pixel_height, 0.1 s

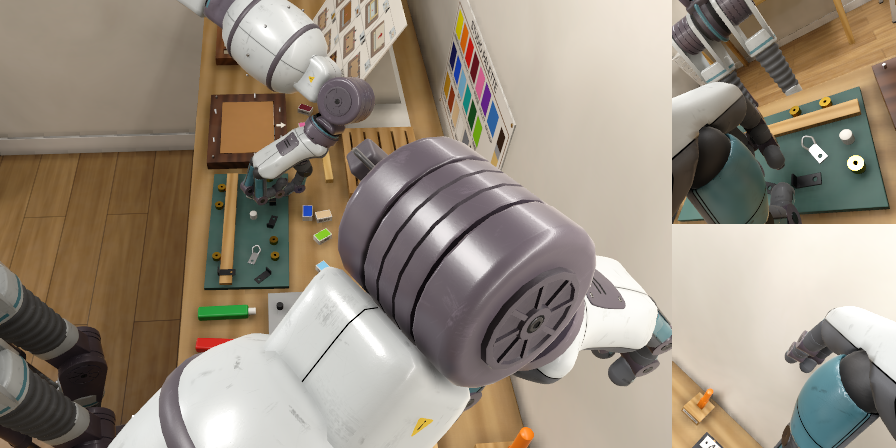R 164 448 232, 0 100 0, 94 0 34, 119, tips 21 -14 152, 30 130 154, 6 130 155. L -79 955 866, -5 100 -2, 91 5 42, 6, tips 24 -39 133, 26 -78 135, 9 -54 93. Base. Camera 988, 3 76 64, 100 -4 0

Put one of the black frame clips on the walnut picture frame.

R532376541 L273196029500502500501t500500500i500500500m500499500 B500500500
